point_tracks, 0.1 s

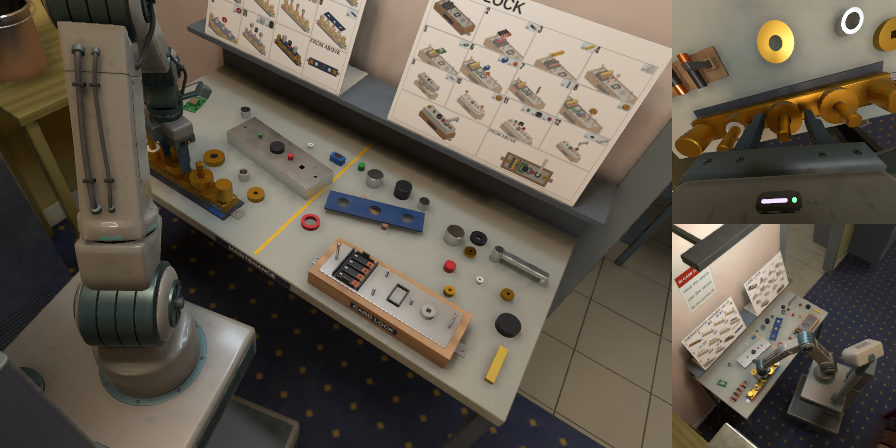R -354 -143 996, -11 66 75, 72 57 -40, 58. Base. Camera 745, 11 -66 -75
0: (165.8, 112.7, 0.906)
1: (165.4, 149.4, 1.011)
2: (185.6, 167.3, 0.980)
base: (0.000, 0.000, 0.000)

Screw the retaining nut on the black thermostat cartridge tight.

0: (166.2, 112.9, 0.906)
1: (159.1, 154.5, 0.998)
2: (192.3, 162.3, 0.993)
